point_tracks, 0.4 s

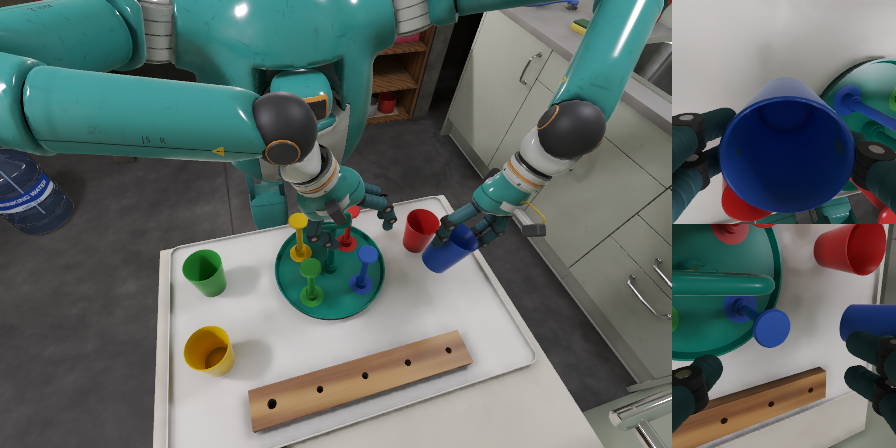R 35 10 520, 38 45 81, 88 -44 -17, 74, tips 0 -46 146, 12 45 147, -12 45 147. L 214 28 578, -36 63 68, -89 -2 -46, 58, tips 0 40 146, 12 -35 147, -12 -35 147. Base. Camera 628, 4 -60 -80
0: (326.4, 189.0, 0.424)
1: (330.7, 242.1, 0.528)
2: (383.5, 216.4, 0.512)
3: (0.000, -0.046, 0.146)
4: (0.012, 0.045, 0.147)
5: (-0.012, 0.045, 0.147)
10: (504.7, 191.6, 0.496)
11: (439.5, 239.1, 0.560)
12: (471.3, 238.8, 0.596)
13: (0.000, 0.040, 0.146)
14: (0.012, -0.035, 0.147)
15: (-0.012, -0.035, 0.147)
base: (0.000, 0.000, 0.000)

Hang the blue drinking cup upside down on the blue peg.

0: (293.7, 190.6, 0.410)
1: (325.8, 237.4, 0.516)
2: (372.9, 203.1, 0.481)
10: (510.9, 179.1, 0.486)
11: (437.2, 223.3, 0.530)
12: (457.3, 230.2, 0.570)
13: (0.000, 0.030, 0.144)
14: (0.012, -0.027, 0.146)
15: (-0.012, -0.026, 0.146)
